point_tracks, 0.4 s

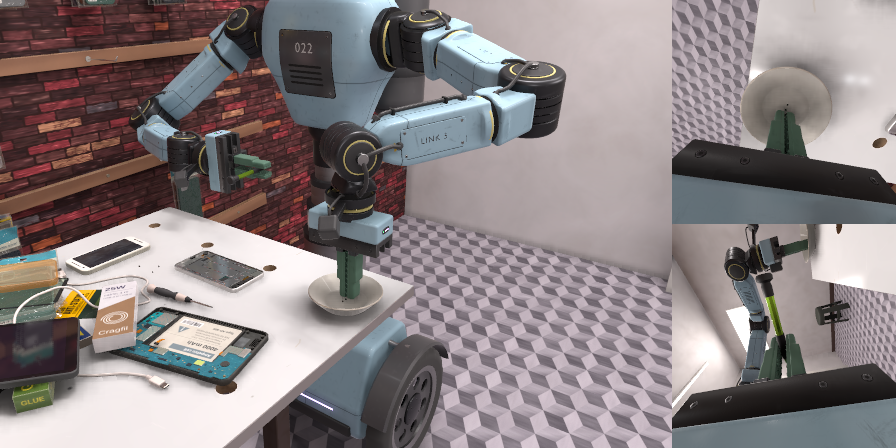R -136 -102 1022, 84 21 -50, 1 92 40, 8. L 20 94 808, 0 92 40, -84 -21 50, 2. Camera 427, 0 -92 -39
0: (215.0, 158.9, 1.082)
1: (261.7, 161.2, 1.017)
2: (262.6, 175.6, 1.028)
10: (349.3, 211.6, 0.761)
11: (342.4, 285.0, 0.814)
12: (355.2, 289.1, 0.803)

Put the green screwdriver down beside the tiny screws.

0: (215.0, 158.9, 1.082)
1: (261.8, 163.3, 1.018)
2: (262.5, 173.6, 1.026)
10: (349.2, 211.4, 0.761)
11: (339.6, 284.0, 0.816)
12: (358.0, 289.9, 0.800)
